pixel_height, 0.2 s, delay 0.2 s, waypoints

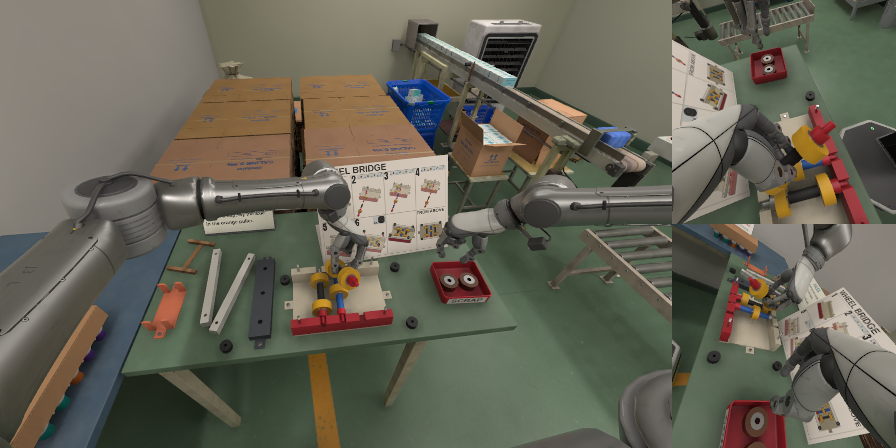R 288 512 422, 0 100 0, -92 0 40, 19, tips 15 26 134, 16 76 135, 7 47 80, -10 43 71. L 14 543 405, -28 88 -39, -89 -39 -23, 13, tips 16 -35 134, 26 -63 136, 7 -64 135, -11 -47 60. Base. Camera 664, 0 69 72, 100 0 0

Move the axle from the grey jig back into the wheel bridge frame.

R452255151500500500501t500500500i500499500m500500500r500500500 L350270112512521521487t501482494i498509497m499509496r500501500 B500500500
